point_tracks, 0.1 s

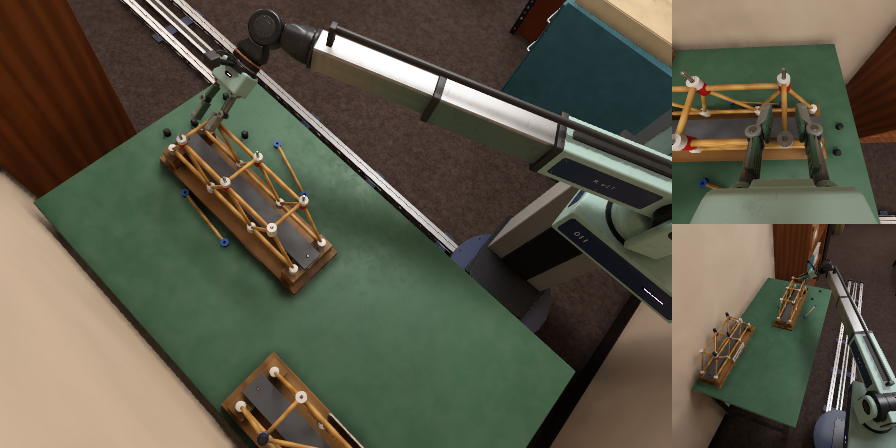R -282 -227 934, -63 73 24, -72 -68 17, 30. Base. Camera 1012, 12 -38 -92
0: (236.9, 72.5, 0.904)
1: (212.4, 125.2, 0.929)
2: (197.1, 110.6, 0.938)
base: (0.000, 0.000, 0.000)

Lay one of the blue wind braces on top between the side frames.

0: (236.1, 69.3, 0.890)
1: (212.0, 123.0, 0.919)
2: (195.7, 107.8, 0.924)
